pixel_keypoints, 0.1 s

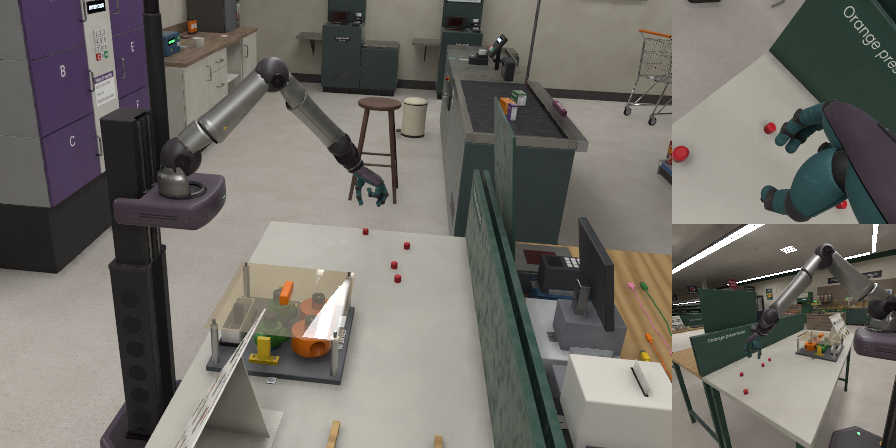R 115 -75 2158, -4 91 40, 100 2 5, 44, tips 15 17 124, 23 76 125, 7 76 126, -10 40 66, -21 39 60. Base. Camera 964, 4 -91 -40

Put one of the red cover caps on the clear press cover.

R535416500522465500544466500t500499500i500500501m500499500r500500500l500500500 B495537501
